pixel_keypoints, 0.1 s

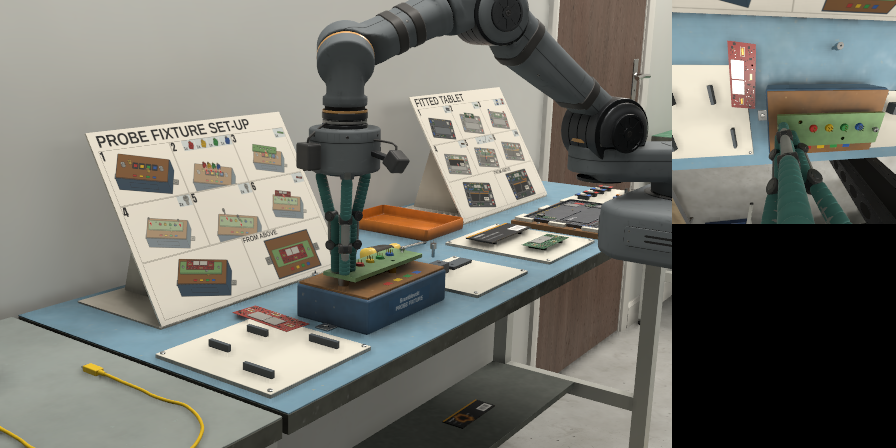R 11 58 1263, -1 97 23, -8 -22 97, 7. Base. Camera 429, 1 -97 -23

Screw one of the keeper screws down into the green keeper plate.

R507437501505562504509556498
